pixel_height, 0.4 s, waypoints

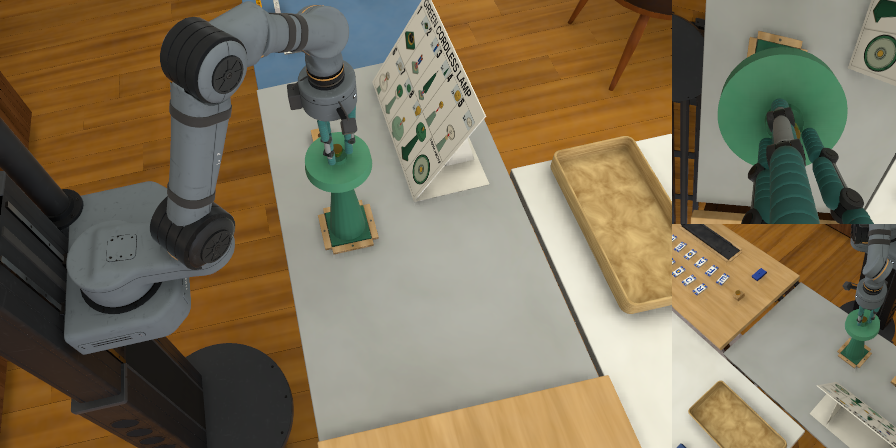R -89 942 758, -1 100 0, 40 0 92, 34. Camera 1244, -8 85 52, 100 10 0

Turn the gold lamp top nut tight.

R335148303500459500483
